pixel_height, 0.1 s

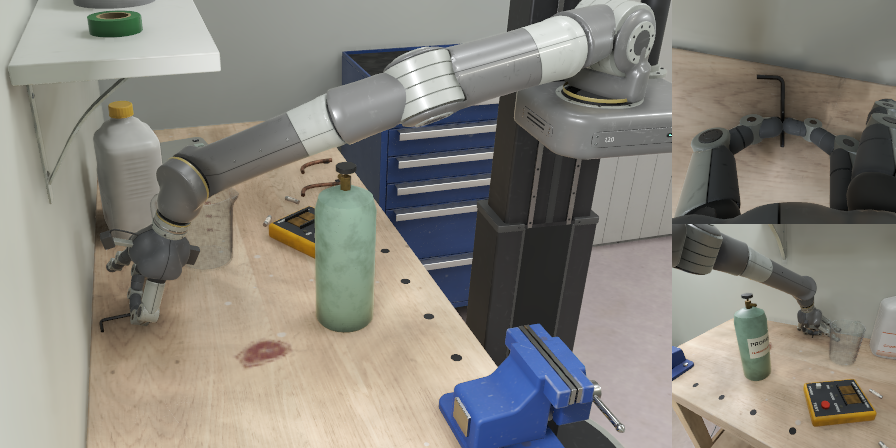R -350 731 1069, -42 91 -3, -33 -12 94, 0, tips 0 -14 157, 30 118 163, 0 8 160, -30 118 163. Camera 737, 0 46 89, 100 0 0

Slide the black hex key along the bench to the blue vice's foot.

R135312004500500500500t500500501i500502497m500497498r500502497
